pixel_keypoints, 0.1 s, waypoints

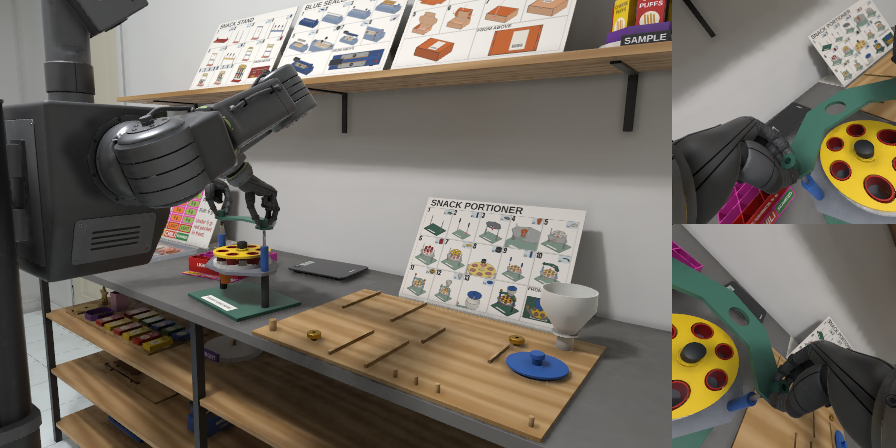R -174 -7 1195, 14 99 10, 75 -17 64, 12, tips 13 26 104, 20 50 105, 5 51 105, -9 36 47, -18 35 43. L -315 -35 1351, 18 98 5, -75 17 -64, 12, tips 13 -26 104, 20 -52 105, 5 -50 105, -8 -36 47, -18 -35 43. Base. Camera 420, 1 -99 -16

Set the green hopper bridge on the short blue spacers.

R420423501424498504430495497t500512496i499493498m500492496r500500500l500500500 L377417502382483504388481498t502487496i499508497m500506497r500501500l500500500 B500500500
